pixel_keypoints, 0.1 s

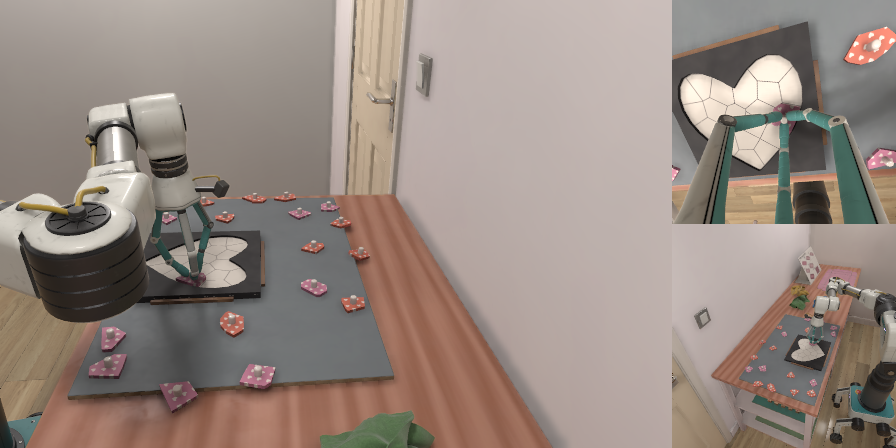R -266 87 978, 4 86 50, -56 44 -70, 7, tips 0 -9 199, 9 5 199, -9 6 199. Base. Camera 535, 4 -91 -42

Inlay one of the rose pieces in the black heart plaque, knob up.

R343487499360567496352575502t500506498i491494497m508496497 B500500500
